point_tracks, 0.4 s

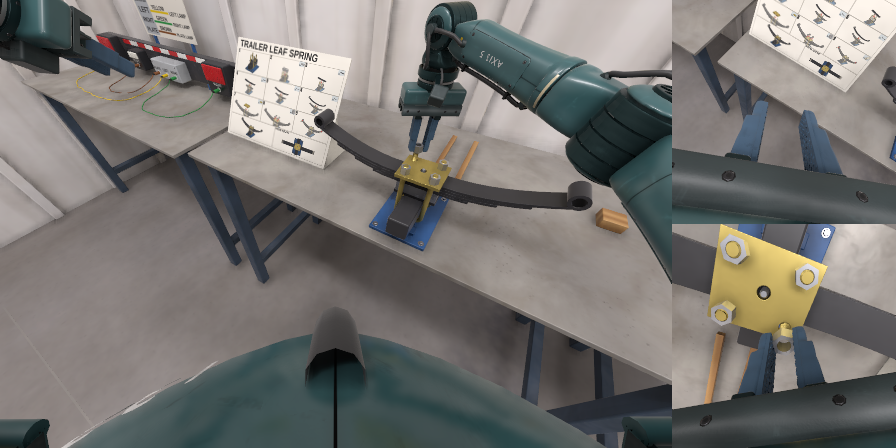R 182 -174 567, -1 69 73, -100 -1 0, 18. L -335 -237 387, 14 -11 98, 98 14 -12, 32. Base. Head 0 48. Camera 480, 0 -67 -74
0: (433.3, 85.1, 0.480)
1: (426.5, 143.9, 0.567)
2: (409.1, 143.8, 0.567)
10: (-2.7, 9.0, 0.269)
11: (126.7, 66.2, 0.384)
12: (96.3, 64.1, 0.391)
base: (0.000, 0.000, 0.000)
head: (-0.001, 0.839)

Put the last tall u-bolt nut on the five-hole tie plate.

0: (431.2, 90.5, 0.488)
1: (420.7, 147.7, 0.575)
2: (411.7, 147.6, 0.575)
10: (-2.6, 9.0, 0.269)
11: (126.8, 66.2, 0.384)
12: (96.3, 64.1, 0.391)
head: (-0.002, 0.836)
